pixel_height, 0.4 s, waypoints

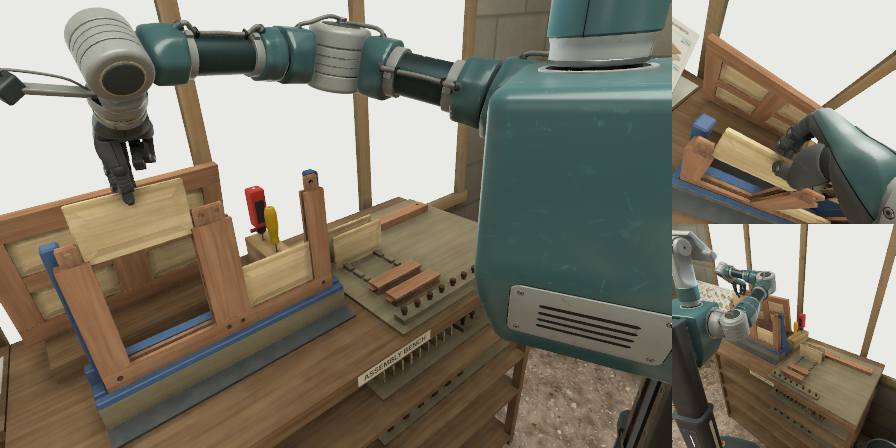R -327 184 542, -8 100 4, -54 -8 84, 3, tips 14 36 124, 24 53 126, 6 55 125, -10 42 56, -22 42 51. Base. Camera 567, -3 43 90, 100 8 0

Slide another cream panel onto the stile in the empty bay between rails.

R150268250500501499497t503520492i497489495m500491496r500499501l500500500
